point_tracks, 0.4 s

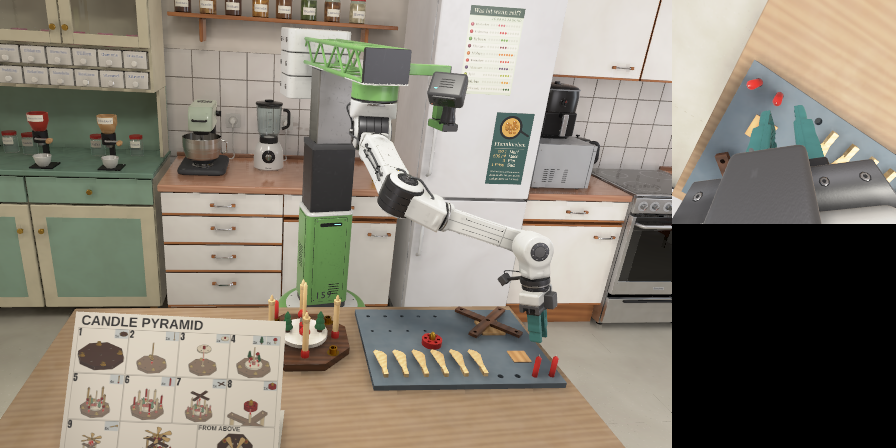R 506 276 1293, 13 97 20, -65 24 -72, 25. Base. Camera 834, 6 -93 -36
0: (534.6, 288.0, 1.269)
1: (540.6, 330.0, 1.309)
2: (534.0, 337.0, 1.277)
base: (0.000, 0.000, 0.000)

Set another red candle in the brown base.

0: (537.6, 298.2, 1.281)
1: (543.4, 339.4, 1.321)
2: (537.3, 346.7, 1.289)
